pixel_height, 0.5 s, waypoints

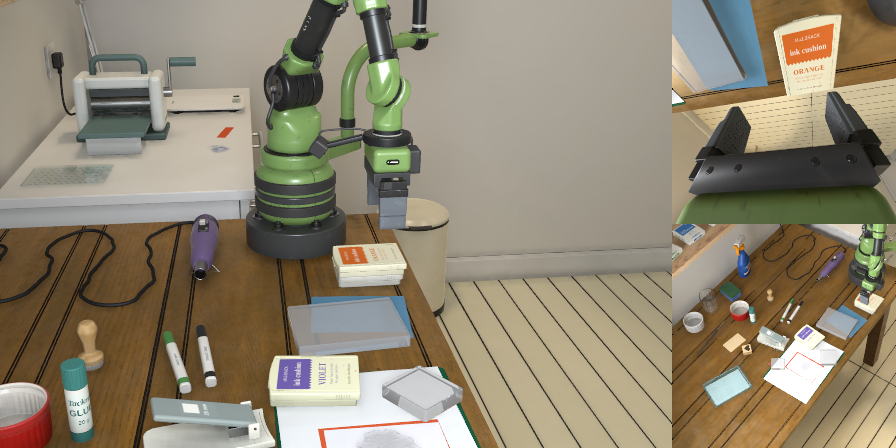R 75 405 1099, 0 100 0, -11 0 99, 94. Camera 535, 0 36 93, 100 0 0

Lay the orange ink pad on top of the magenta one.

done
